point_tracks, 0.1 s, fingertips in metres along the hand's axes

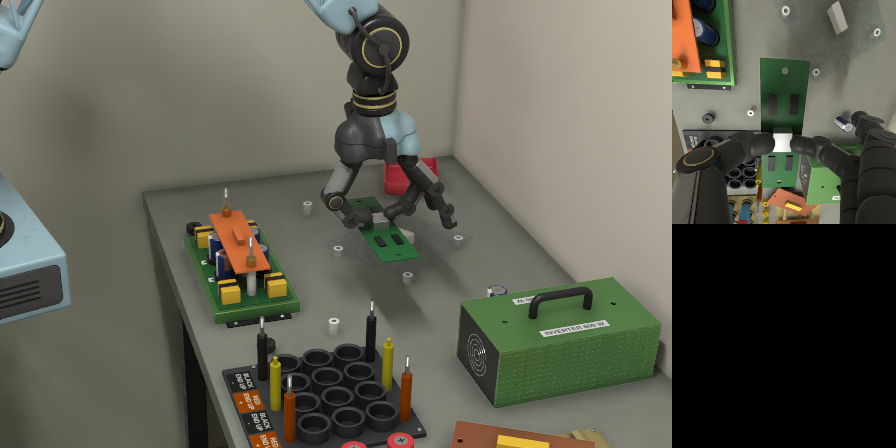R 63 -5 1615, 6 87 49, 95 -20 24, 17, tips 0 -23 158, 30 96 176, 0 17 159, -30 95 176. Base. Camera 922, 2 -88 -47
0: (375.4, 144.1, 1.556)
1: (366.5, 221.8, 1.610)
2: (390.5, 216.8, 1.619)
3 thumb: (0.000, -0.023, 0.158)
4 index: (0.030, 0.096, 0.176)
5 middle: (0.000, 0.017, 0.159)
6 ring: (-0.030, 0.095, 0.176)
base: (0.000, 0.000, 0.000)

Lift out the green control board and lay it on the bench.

0: (397.9, 173.9, 1.559)
1: (393.9, 249.4, 1.615)
2: (408.1, 246.2, 1.620)
3 thumb: (0.000, -0.007, 0.149)
5 middle: (0.000, -0.007, 0.145)
